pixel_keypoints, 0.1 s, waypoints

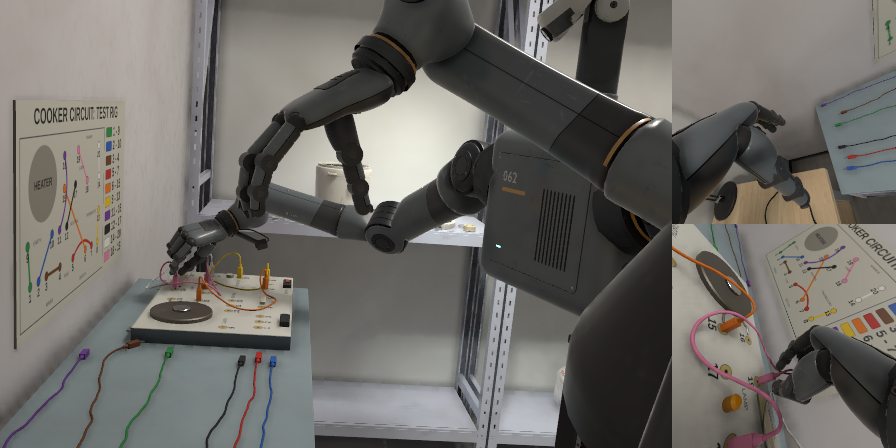R -356 100 1537, -61 78 15, -51 -24 -83, 6, tips 17 30 124, 25 62 124, 6 44 75, -13 41 67. L -28 -22 671, -8 98 17, 93 1 37, 96, tips 17 13 122, 29 -106 123, 6 -107 125, -18 -107 121. Base. Camera 468, 8 -98 -17

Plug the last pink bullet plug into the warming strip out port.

R363479506345553495338550502t500500500i500500500m500500500r500500500 L480280500 B500500500
